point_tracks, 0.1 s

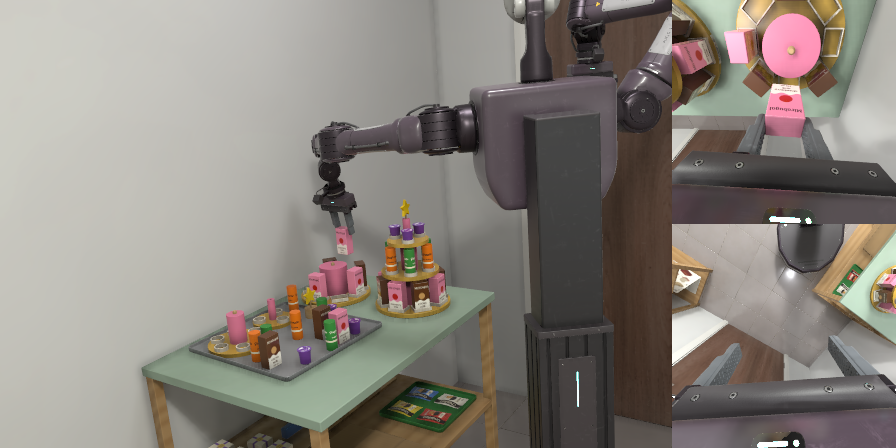R 697 -318 1897, 10 97 23, -99 10 1, 110. L 28 18 2182, 24 90 38, -74 -9 67, 43. Base. Camera 730, -10 -97 -23
0: (588.6, 62.1, 1.869)
1: (613.1, 104.3, 1.896)
2: (565.7, 109.3, 1.898)
10: (334.9, 194.0, 2.137)
11: (336.5, 227.8, 2.203)
12: (351.4, 229.6, 2.161)
base: (0.000, 0.000, 0.000)

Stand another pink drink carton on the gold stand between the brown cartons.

0: (588.6, 62.2, 1.869)
1: (613.1, 104.4, 1.896)
2: (565.7, 109.4, 1.898)
10: (337.7, 200.9, 2.161)
11: (338.9, 234.3, 2.225)
12: (353.6, 235.8, 2.189)
